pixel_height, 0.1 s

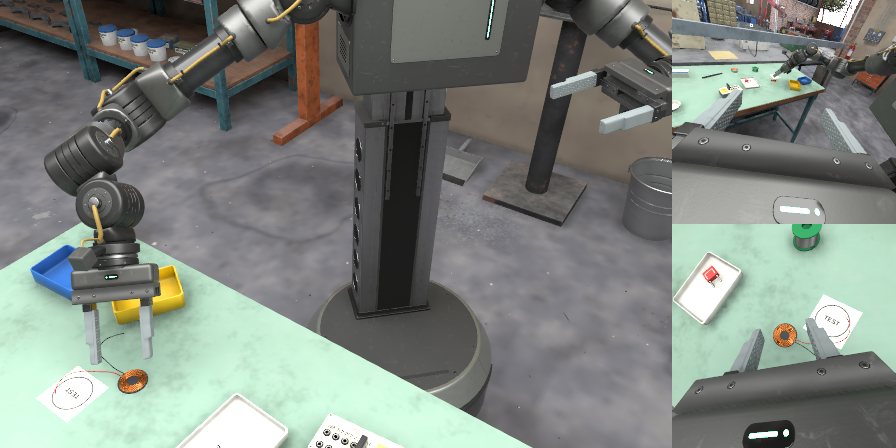R -302 660 563, 9 75 -66, -99 1 -13, 59. L 359 402 803, -94 16 -30, -30 2 95, 110. Camera 715, 0 61 79, 100 0 0

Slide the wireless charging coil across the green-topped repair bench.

R122360042501502501499 L582106313
